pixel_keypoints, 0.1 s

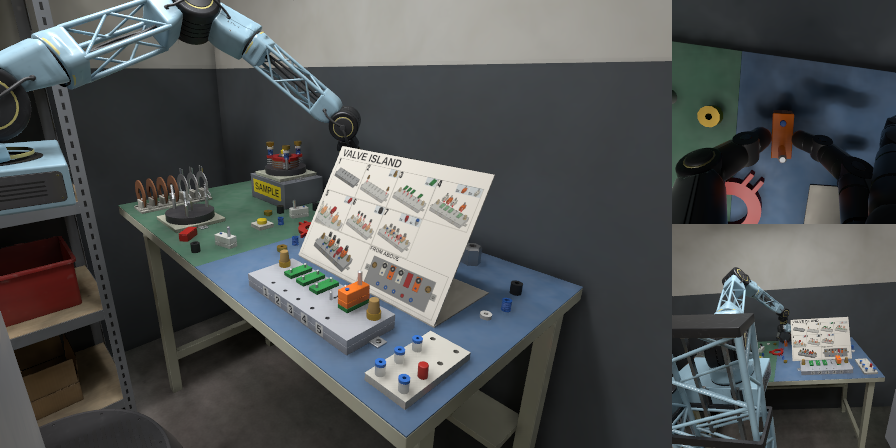R 74 -31 1244, 18 88 45, 71 20 -68, 23, tips 0 -27 174, 30 119 162, 0 19 175, -30 122 159. Base. Camera 443, 0 -94 -35

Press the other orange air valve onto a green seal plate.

R517434503516486506531491499t500495502i500505496m500510504r500503498 B500500500
